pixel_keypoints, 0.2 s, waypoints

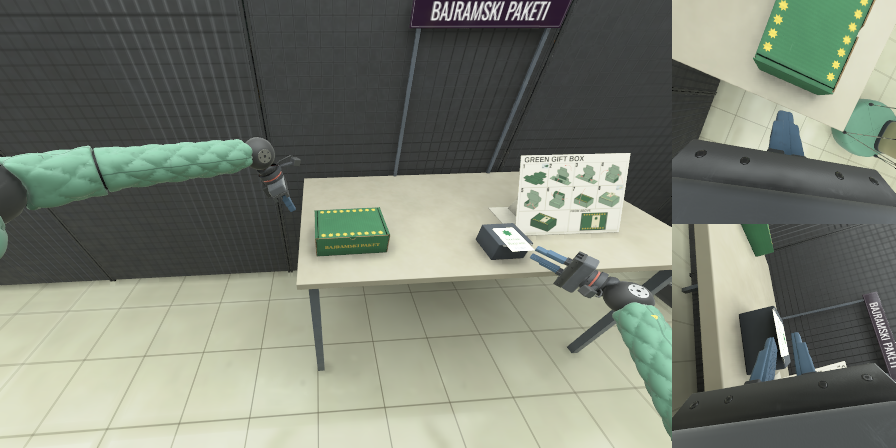R 628 93 775, -63 -49 60, 0 -78 -63, 22. L -150 -56 840, 33 68 65, 25 60 -76, 0. Base. Camera 643, 0 -78 -63

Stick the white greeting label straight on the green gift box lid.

R736576524688548523694534524 L437431499455476500455471500 B500500500
